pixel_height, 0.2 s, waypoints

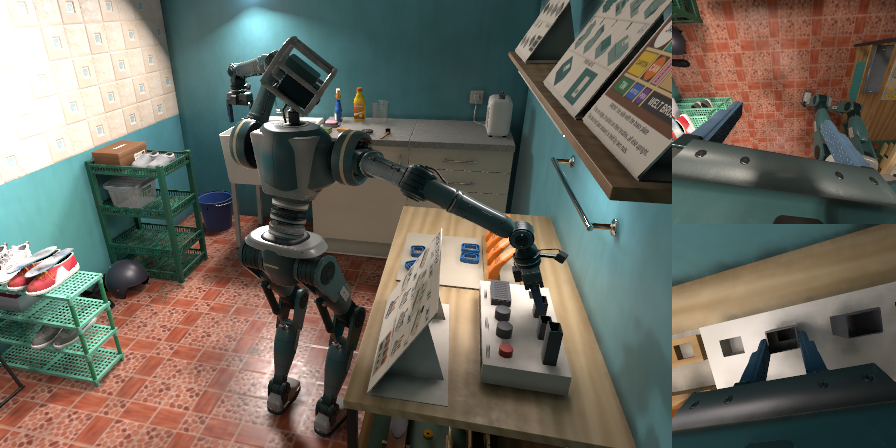R 542 761 1087, 33 94 -8, -25 1 -97, 39. L -421 458 2046, 0 100 0, 87 0 -49, 110. Base. Camera 870, -1 43 90, 100 3 0

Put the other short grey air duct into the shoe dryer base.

R537299108500500500515 L241120412 B500500500
